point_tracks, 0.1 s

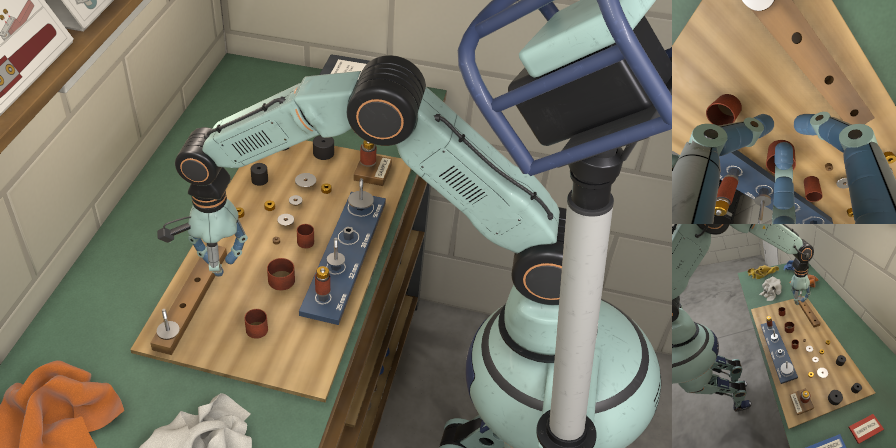R -217 70 1580, 2 72 69, -1 -69 72, 23, tips 0 -19 147, 17 10 146, -17 10 147. Base. Camera 1268, 0 -72 -69
0: (210.9, 213.4, 1.497)
1: (217.4, 269.1, 1.564)
2: (219.3, 252.3, 1.595)
3: (0.000, -0.019, 0.147)
4: (0.017, 0.010, 0.146)
5: (-0.017, 0.010, 0.147)
base: (0.000, 0.000, 0.000)

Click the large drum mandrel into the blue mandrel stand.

0: (185.8, 229.5, 1.472)
1: (193.0, 285.5, 1.538)
2: (195.5, 268.1, 1.570)
